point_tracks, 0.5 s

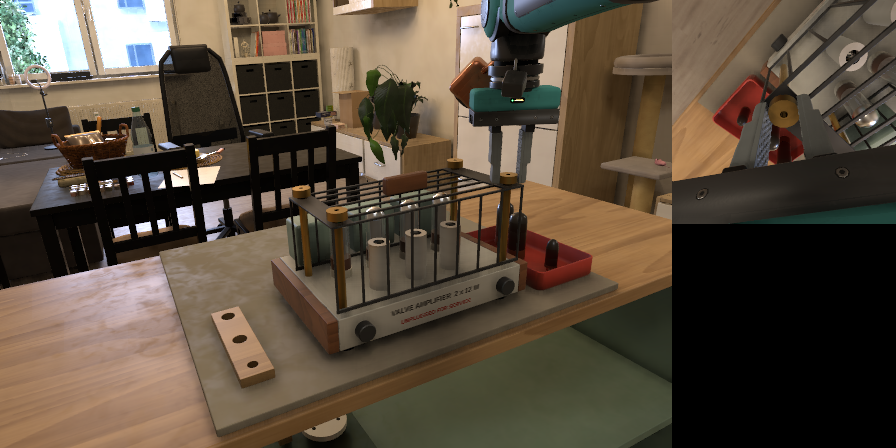R 250 -73 691, 5 94 34, -99 1 13, 25. Camera 399, -6 -94 -35
0: (513.0, 87.3, 0.650)
1: (523.1, 172.5, 0.688)
2: (491.0, 173.3, 0.694)

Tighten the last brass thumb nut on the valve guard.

0: (513.1, 87.8, 0.649)
1: (512.9, 175.9, 0.676)
2: (501.4, 170.7, 0.706)
